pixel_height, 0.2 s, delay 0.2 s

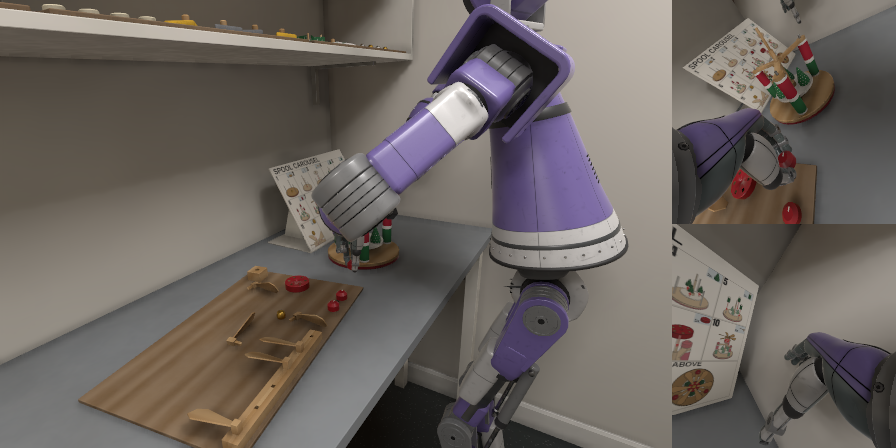R 184 329 1429, -5 91 42, -12 -42 90, 96, tips 15 -12 123, 21 106 124, 4 106 125, -13 107 122. L 25 422 900, -1 100 0, 21 0 -98, 21, tips 15 -29 124, 23 -65 126, 6 -65 125, -10 -41 58. Base. Camera 501, -1 33 94, 100 4 0

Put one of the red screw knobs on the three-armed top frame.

R388178172t500500500i500500500r500500500 L372233138499492499485t501487496i499506498m500505498r500499498 B500500500
